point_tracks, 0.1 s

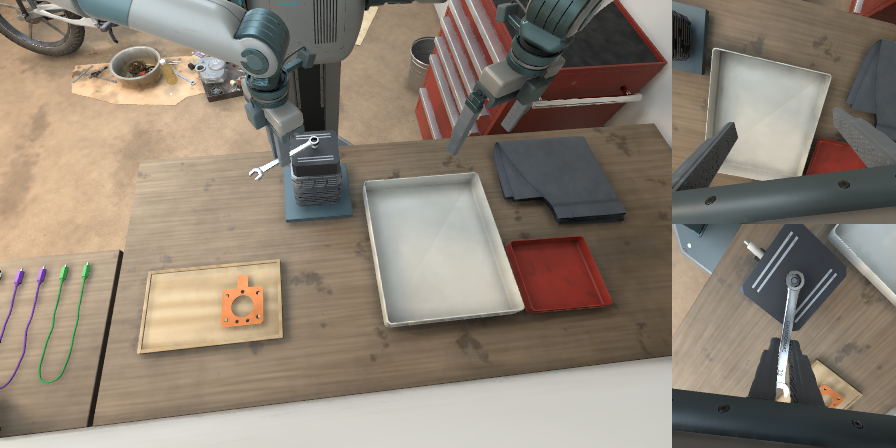R -116 -143 713, -3 44 90, 60 73 -34, 13. L 290 -177 667, -3 44 90, 89 -40 22, 128. Base. Camera 813, 2 -44 -90
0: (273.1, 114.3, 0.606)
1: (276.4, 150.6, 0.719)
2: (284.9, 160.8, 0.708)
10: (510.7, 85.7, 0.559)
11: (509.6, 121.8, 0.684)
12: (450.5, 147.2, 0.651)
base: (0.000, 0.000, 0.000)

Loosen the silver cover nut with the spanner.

0: (273.4, 117.1, 0.612)
1: (278.3, 154.6, 0.723)
2: (283.3, 160.8, 0.716)
10: (510.7, 85.8, 0.559)
11: (509.6, 121.9, 0.684)
12: (450.4, 147.3, 0.651)
